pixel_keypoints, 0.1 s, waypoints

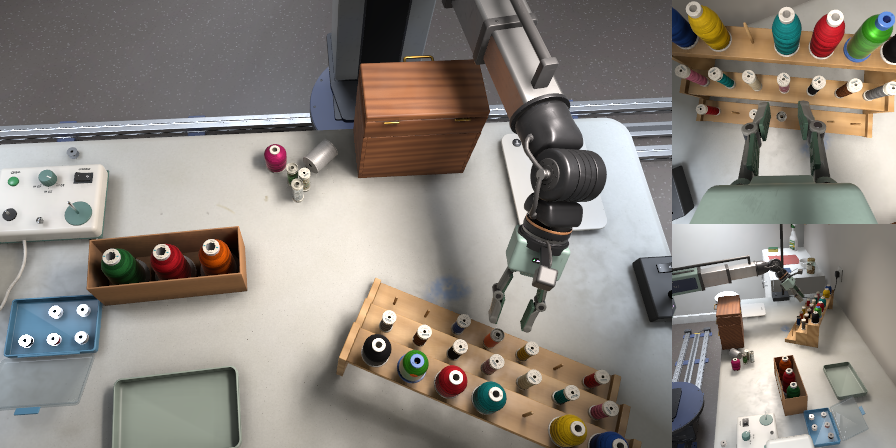R 260 136 864, -19 87 45, -96 -25 9, 36. Camera 1003, 3 -42 -91

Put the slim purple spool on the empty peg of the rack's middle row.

R715463491715583490657560493
